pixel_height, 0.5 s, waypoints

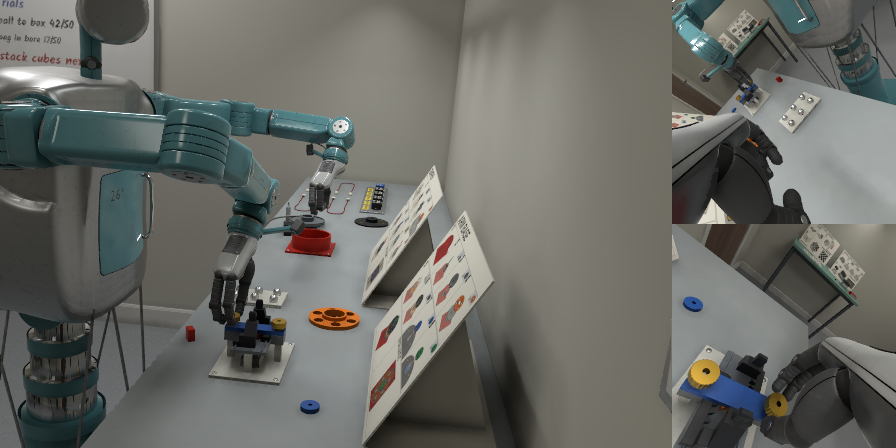R -149 448 1091, 0 100 -1, -36 -1 -93, 28, tips 15 26 124, 24 68 125, 6 68 125. L -17 387 1620, 0 100 0, 29 0 96, 20, tips 17 -22 106, 17 -72 107, 6 -43 74. Base. Camera 533, 2 24 97, 100 -7 0

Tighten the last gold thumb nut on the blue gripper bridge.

R232313085501511500488t502512498i500494499m500493499 L318214146500500500501t500500500i500500500m500500500
